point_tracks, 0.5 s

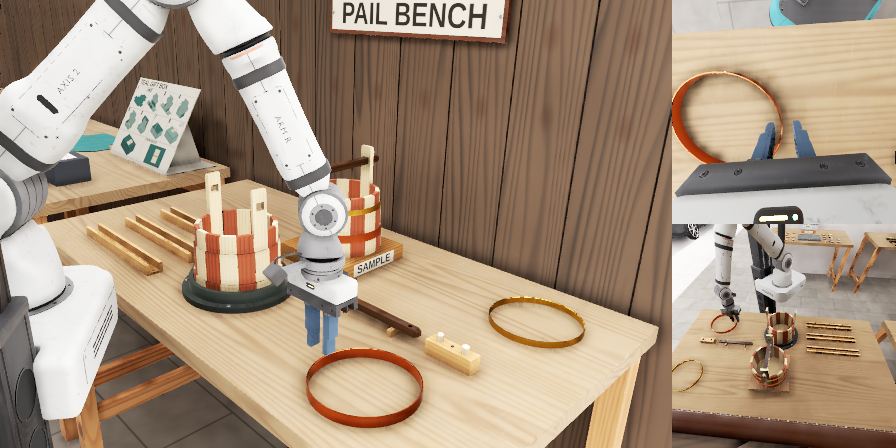R -24 187 942, -2 94 34, -71 -26 66, 25. Base. Camera 547, 1 -94 -35
0: (320.9, 272.1, 0.900)
1: (330.1, 346.3, 0.927)
2: (310.5, 335.4, 0.957)
base: (0.000, 0.000, 0.000)

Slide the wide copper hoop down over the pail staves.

0: (321.3, 277.3, 0.902)
1: (330.9, 351.1, 0.929)
2: (311.0, 340.2, 0.958)
